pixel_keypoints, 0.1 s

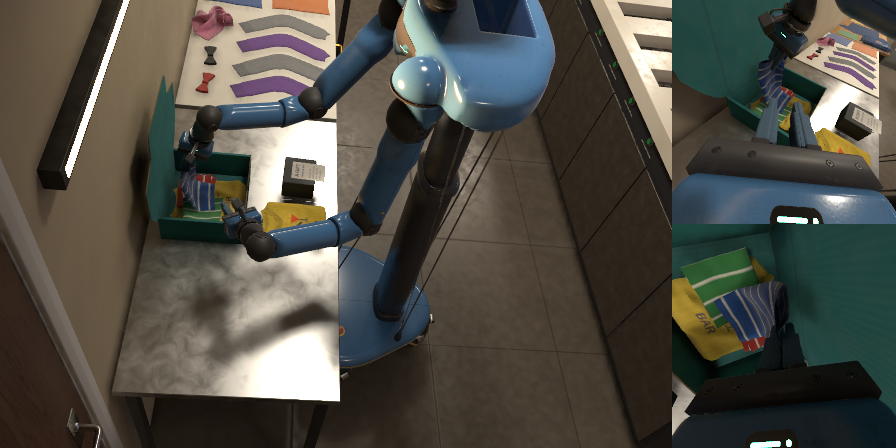R -465 -181 1924, -47 54 70, -88 -29 -37, 7. L -299 -51 1745, -48 -49 73, 88 -30 38, 20. Base. Camera 1653, 13 -60 -79

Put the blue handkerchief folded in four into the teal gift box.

R360380505350416503345414505 B500500500
